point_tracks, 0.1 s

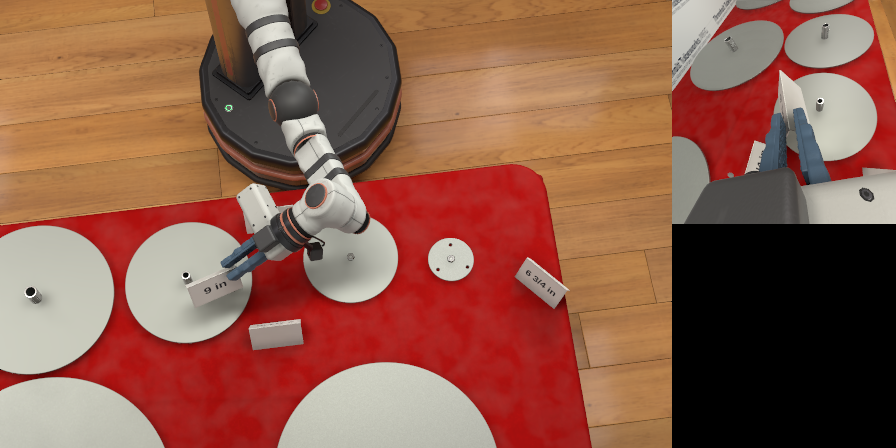R -170 80 1881, -76 55 36, -45 -83 32, 13. Camera 1916, -2 -36 -93
0: (286.4, 231.6, 1.838)
1: (237.7, 278.8, 1.876)
2: (229.4, 262.0, 1.887)

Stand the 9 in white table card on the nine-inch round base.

0: (278.0, 241.4, 1.855)
1: (228.7, 284.0, 1.899)
2: (222.5, 268.4, 1.909)
